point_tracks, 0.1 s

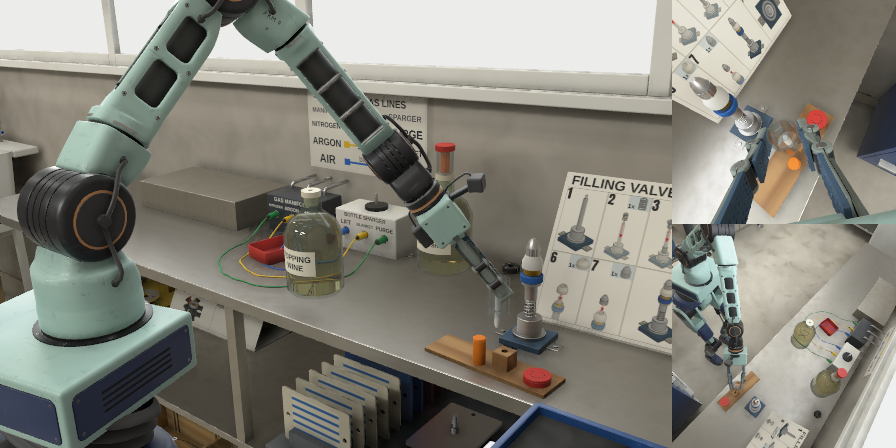R 265 97 1168, 64 72 25, 3 31 -95, 37. Camera 1445, -4 -95 -31
0: (451.3, 229.6, 1.138)
1: (491.0, 275.4, 1.195)
2: (499.2, 288.7, 1.141)

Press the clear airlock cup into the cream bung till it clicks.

0: (432.1, 207.2, 1.153)
1: (471.0, 253.4, 1.211)
2: (479.0, 263.4, 1.166)
